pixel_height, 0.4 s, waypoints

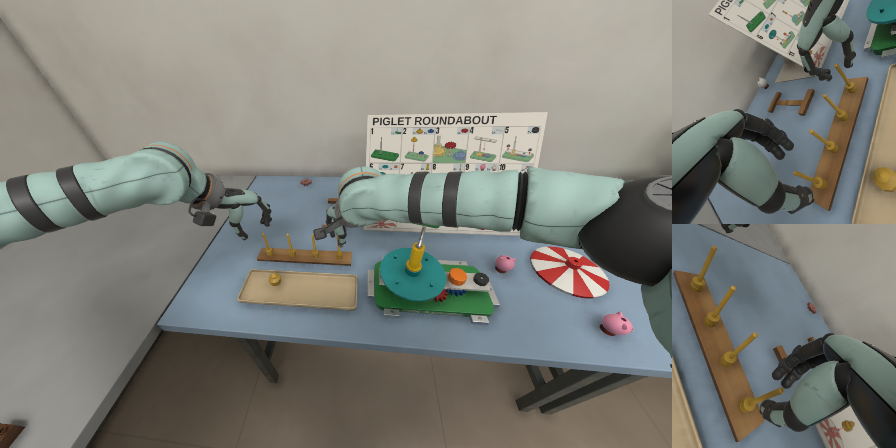R -15 395 392, 0 100 0, -35 0 94, 23, tips 13 23 104, 20 58 105, 5 59 105. L -192 341 378, 1 100 0, -61 0 -79, 41, tips 12 -13 104, 20 -66 105, 6 -66 105. Base. Head 11 26. Camera 470, -3 67 74, 100 5 0

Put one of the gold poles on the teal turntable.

R338250031500500500505t500496501i499502501m500500500 L254227129500499499501t500501500i500500500m500500500 B500500500
